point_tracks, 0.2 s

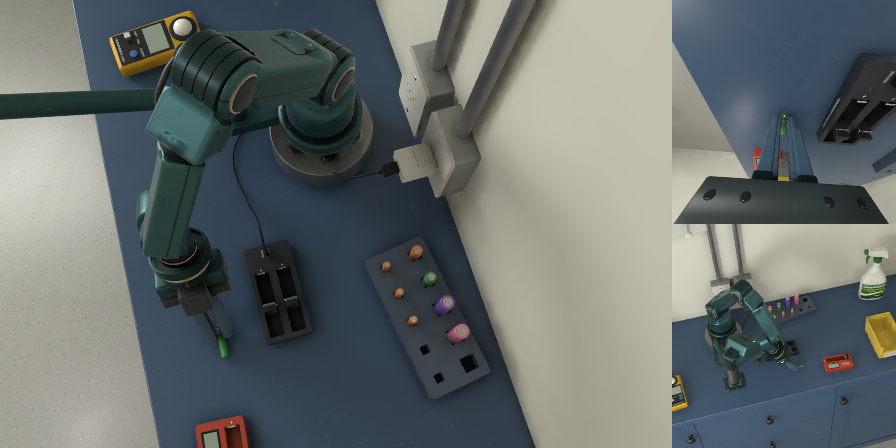R -158 142 828, 12 66 74, 96 -27 8, 9. Camera 1701, 0 -28 -96
0: (190.6, 275.7, 0.739)
1: (206.6, 332.3, 0.827)
2: (227.6, 326.2, 0.829)

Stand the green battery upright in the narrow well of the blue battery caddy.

0: (184.1, 275.9, 0.712)
1: (206.4, 329.7, 0.804)
2: (221.6, 326.0, 0.804)
